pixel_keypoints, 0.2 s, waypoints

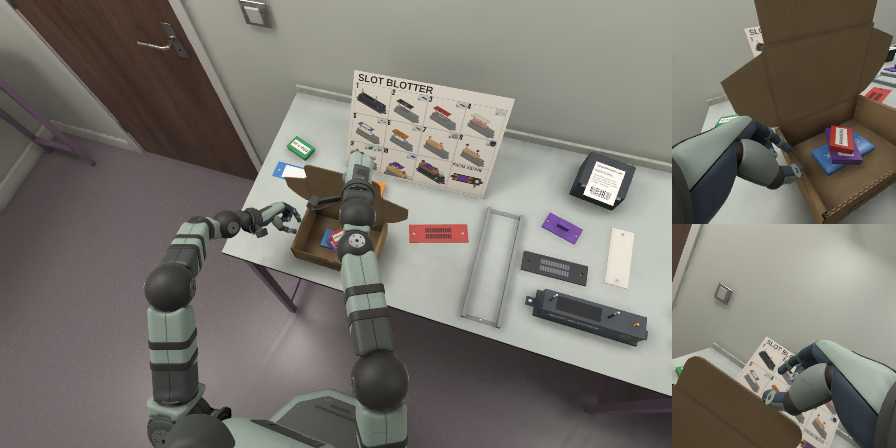R 31 -127 996, -13 -10 99, 26 -96 -6, 16, tips 12 19 104, 13 60 105, 5 37 62, -8 34 55. L -110 2 1202, 66 49 57, -34 87 -35, 11, tips 12 -22 104, 13 -56 105, 5 -36 62, -8 -34 55. Base. Camera 1184, -11 -40 -91

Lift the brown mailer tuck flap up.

R520421522508436520514409520t500499500i500500500m500500500r500500500 L428468508458511507463492509t500501500i500499500m500500500r500500499 B500500500
